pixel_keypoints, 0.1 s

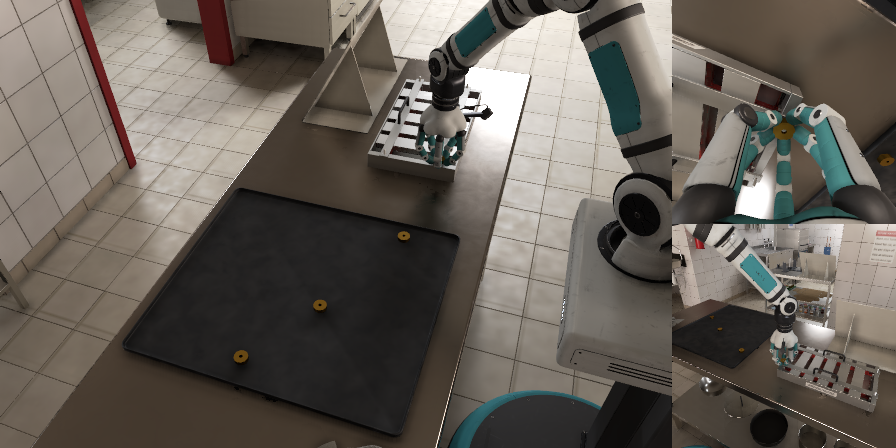R 247 -157 1412, 4 72 69, -77 46 -44, 20, tips 0 -18 146, 18 -7 146, 11 14 146, -11 15 145, -17 -5 146. Base. Camera 933, -4 -72 -69

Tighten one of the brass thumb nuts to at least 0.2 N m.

R606336499606399494597402505t500509495i487505493m491489492r508489493l513503493 B500500500
